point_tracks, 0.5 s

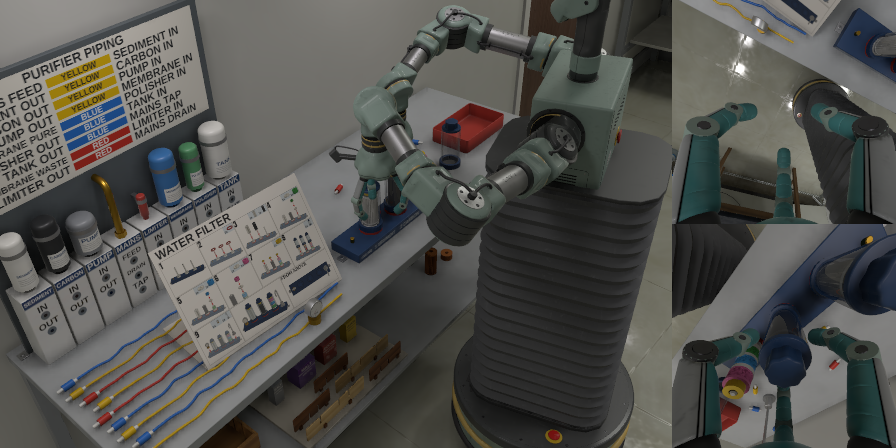R 161 -151 1916, 6 79 61, -90 -22 39, 64, tips 0 -40 147, 34 20 147, -35 20 147. L 90 -41 1525, 6 79 61, -23 -58 78, 69, tips 0 43 147, 37 -21 147, -37 -21 147. Base. Camera 2017, -6 -79 -60
0: (393.9, 128.6, 1.844)
1: (408.9, 170.3, 1.900)
2: (380.3, 164.4, 1.933)
3: (0.000, -0.040, 0.147)
4: (0.034, 0.020, 0.147)
5: (-0.035, 0.020, 0.147)
10: (375.7, 157.0, 1.452)
11: (371.3, 192.7, 1.559)
12: (382.8, 216.1, 1.490)
13: (0.000, 0.043, 0.147)
14: (0.037, -0.021, 0.147)
15: (-0.037, -0.021, 0.147)
base: (0.000, 0.000, 0.000)

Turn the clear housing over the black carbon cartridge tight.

0: (393.7, 128.5, 1.844)
1: (406.3, 169.5, 1.903)
2: (382.5, 164.9, 1.929)
3: (0.000, -0.033, 0.146)
4: (0.027, 0.016, 0.146)
5: (-0.027, 0.016, 0.146)
10: (375.6, 157.0, 1.452)
11: (371.2, 192.7, 1.560)
12: (382.7, 216.2, 1.490)
14: (0.037, -0.022, 0.147)
15: (-0.037, -0.022, 0.147)
